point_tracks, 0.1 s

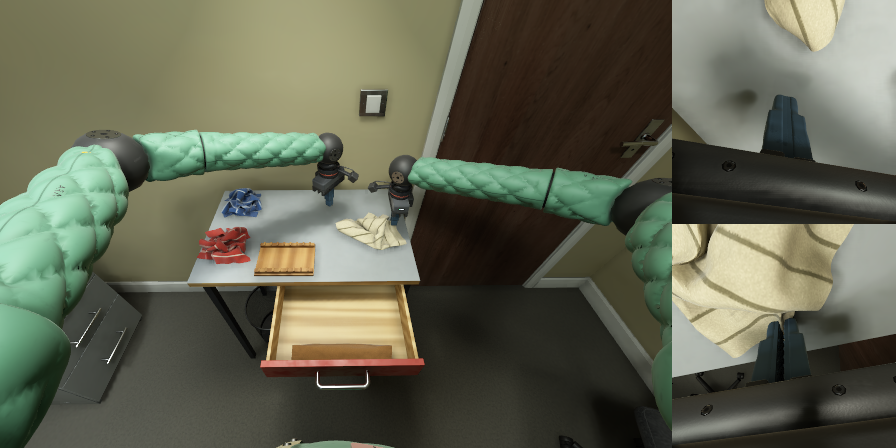R 199 -11 946, 1 69 73, 0 -73 69, 3. L -23 -77 954, 0 69 72, -61 57 -55, 0. Base. Head 0 46. Camera 1517, 0 -69 -73
0: (398.4, 193.0, 0.858)
1: (393.4, 222.2, 0.938)
2: (392.4, 217.3, 0.954)
10: (327.7, 172.3, 0.867)
11: (326.6, 202.4, 0.948)
12: (330.2, 199.3, 0.959)
base: (0.000, 0.000, 0.000)
head: (-0.001, 0.800)

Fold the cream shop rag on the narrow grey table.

0: (402.3, 190.6, 0.866)
1: (397.0, 219.8, 0.945)
2: (396.0, 215.1, 0.961)
10: (327.7, 172.4, 0.867)
11: (326.5, 202.4, 0.948)
12: (330.2, 199.3, 0.959)
